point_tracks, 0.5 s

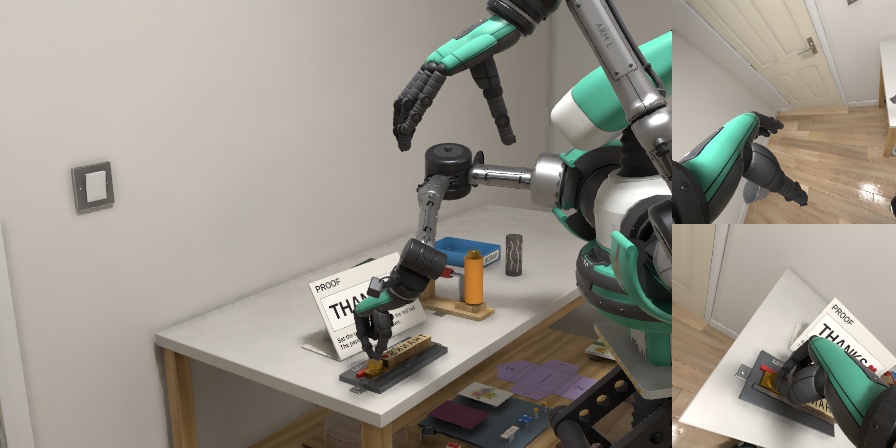R 70 234 1454, 4 97 26, -71 -15 69, 0, tips 16 41 122, 17 53 124, 6 44 72, -10 40 64, -21 39 58. L 138 -100 919, 3 97 25, 100 -2 -4, 96, tips 15 12 123, 21 -106 124, 4 -106 125, -13 -107 122, -28 -104 102. Base. Camera 652, -4 -97 -25
0: (371.4, 289.6, 1.423)
1: (377.6, 353.5, 1.447)
2: (369.4, 350.6, 1.461)
3: (0.016, 0.041, 0.122)
4: (0.017, 0.053, 0.124)
5: (0.006, 0.044, 0.072)
6: (-0.010, 0.040, 0.064)
7: (-0.021, 0.039, 0.058)
10: (455.4, 27.7, 0.888)
11: (506.1, 134.0, 0.916)
12: (404.3, 136.9, 0.921)
13: (0.015, 0.012, 0.123)
14: (0.021, -0.106, 0.124)
15: (0.004, -0.106, 0.125)
16: (-0.013, -0.107, 0.122)
17: (-0.028, -0.104, 0.102)
base: (0.000, 0.000, 0.000)

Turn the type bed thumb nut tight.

0: (371.0, 290.4, 1.423)
1: (378.6, 351.6, 1.458)
2: (368.0, 353.9, 1.450)
3: (0.015, 0.035, 0.124)
4: (0.015, 0.058, 0.125)
5: (0.006, 0.044, 0.074)
6: (-0.010, 0.040, 0.066)
7: (-0.021, 0.039, 0.060)
10: (455.3, 27.7, 0.889)
11: (505.9, 134.0, 0.917)
12: (404.2, 136.9, 0.922)
